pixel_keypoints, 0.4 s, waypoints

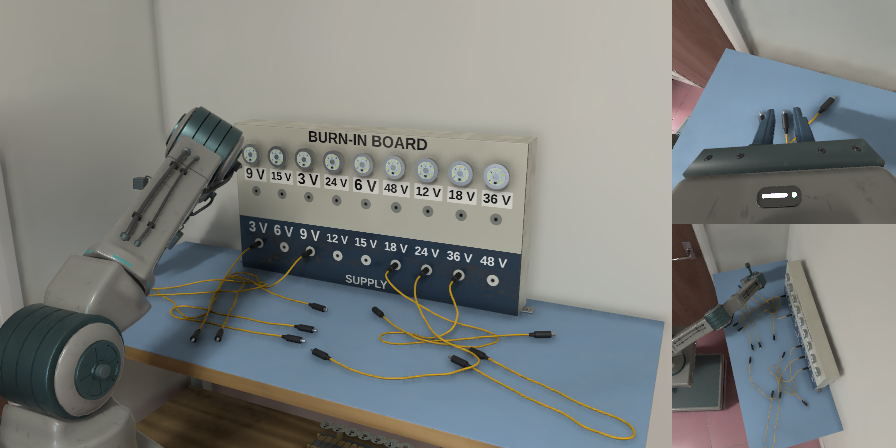R -420 78 1417, -63 72 27, 8 -28 96, 26. Base. Camera 545, -2 -96 -29

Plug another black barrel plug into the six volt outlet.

R334526511298594509305582509 B500500500
